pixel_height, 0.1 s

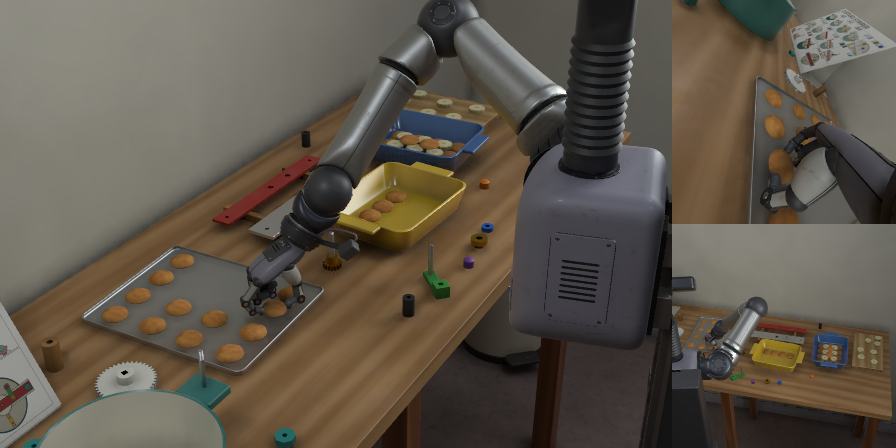R -116 814 1175, 0 100 0, -93 0 -37, 19, tips 13 17 90, 14 60 91, 6 37 56, -8 35 50. Base. Camera 822, -1 49 87, 100 3 0

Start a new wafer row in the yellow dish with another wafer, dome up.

R273291043500500500496t500501500i500497499m500500500r500499501
